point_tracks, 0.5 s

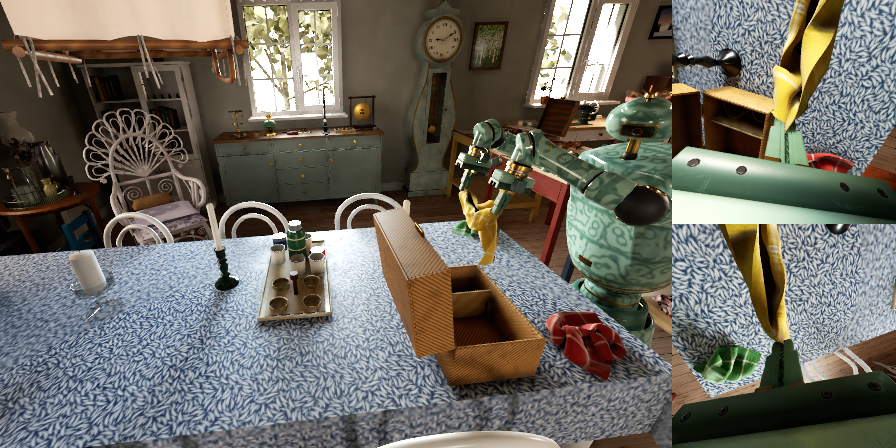R 480 -137 1190, -22 88 41, -97 -16 -19, 2. L 500 -40 982, -24 88 41, 97 18 18, 2. Base. Camera 683, -3 -90 -44
0: (475.8, 155.7, 1.140)
1: (465.4, 187.2, 1.192)
2: (460.1, 186.1, 1.188)
10: (514.5, 173.5, 0.932)
11: (499.4, 210.7, 0.984)
12: (493.2, 209.4, 0.980)
base: (0.000, 0.000, 0.000)

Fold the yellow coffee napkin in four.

0: (477.3, 166.5, 1.159)
1: (467.6, 197.2, 1.211)
2: (461.9, 196.1, 1.207)
10: (515.9, 186.2, 0.951)
11: (501.2, 222.0, 1.002)
12: (495.5, 220.9, 0.999)
